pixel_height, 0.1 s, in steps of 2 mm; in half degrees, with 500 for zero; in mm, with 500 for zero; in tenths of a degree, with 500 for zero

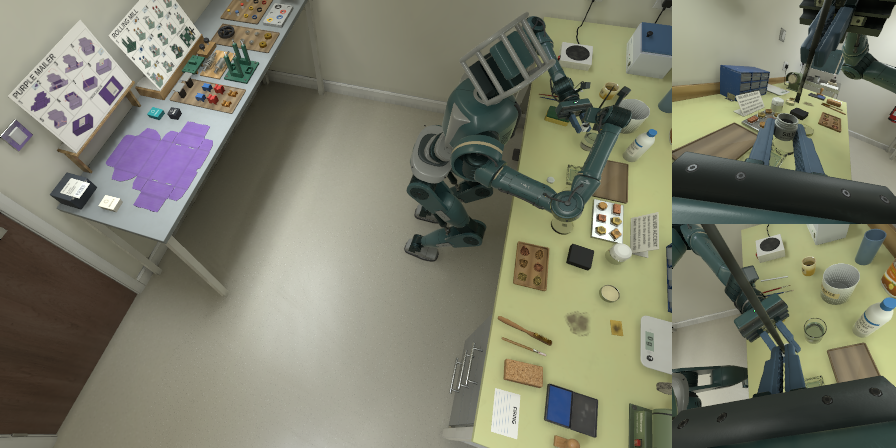R 817 1117 976, 24 72 66, 94 -1 -33, 5. L 827 1209 1004, 11 6 -99, -99 0 -11, 24. Base. Camera 2184, -7 88 47, 100 8 0

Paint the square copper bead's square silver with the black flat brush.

R594126534500500500496 L582128488500500500476 B500500500
